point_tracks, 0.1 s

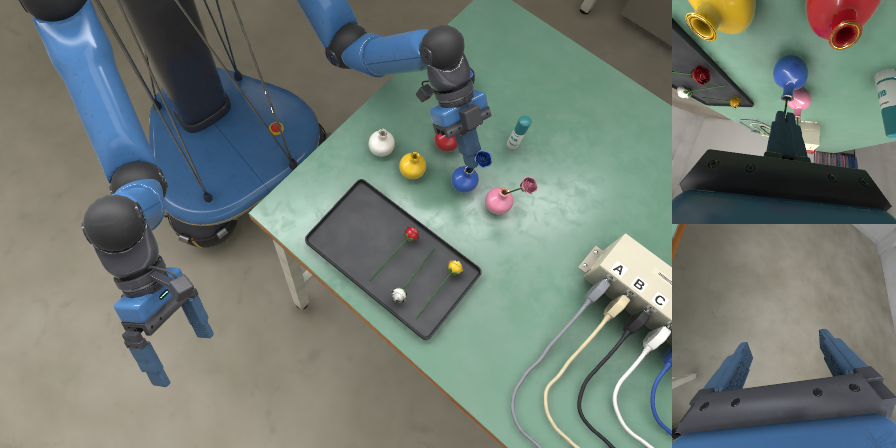R -228 191 863, 29 86 42, -43 51 -75, 94. L 261 -124 1115, 34 82 46, 87 -47 18, 1. Camera 1099, -1 -36 -93
0: (146.5, 285.7, 0.813)
1: (203.7, 327.2, 0.906)
2: (155.4, 379.2, 0.821)
10: (455.9, 100.9, 1.060)
11: (476.2, 155.8, 1.117)
12: (466.9, 160.8, 1.113)

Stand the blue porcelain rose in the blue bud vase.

0: (146.4, 285.7, 0.813)
1: (203.6, 327.1, 0.906)
2: (155.4, 379.2, 0.820)
10: (457.0, 103.7, 1.060)
11: (475.4, 157.7, 1.122)
12: (466.8, 162.4, 1.119)
